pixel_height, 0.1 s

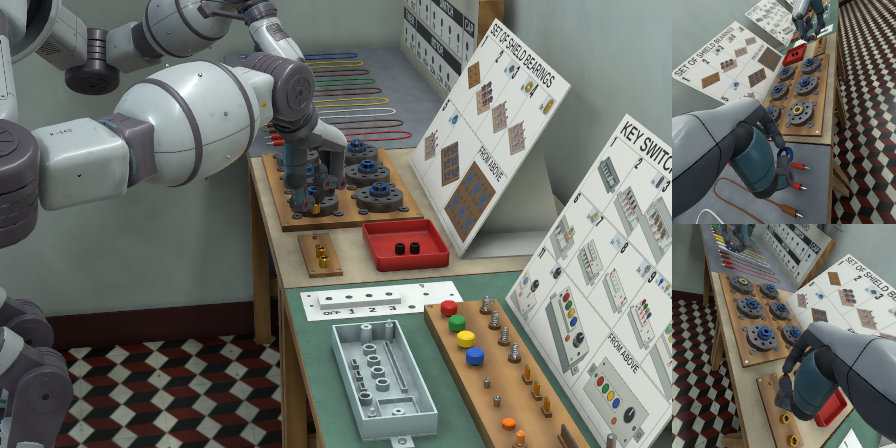R -34 654 1574, 0 100 0, 58 0 81, 1, tips 24 42 134, 27 72 136, 9 55 82. L -109 645 2032, 0 100 0, -70 0 71, 6, tips 24 -38 134, 27 -73 136, 9 -55 82. Base. Camera 707, 0 40 92, 100 1 0

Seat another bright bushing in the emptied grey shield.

R312189060500500500499t501504498i501496498m500500500 L279109061500500500494t500496498i500504498m500500500 B500500500
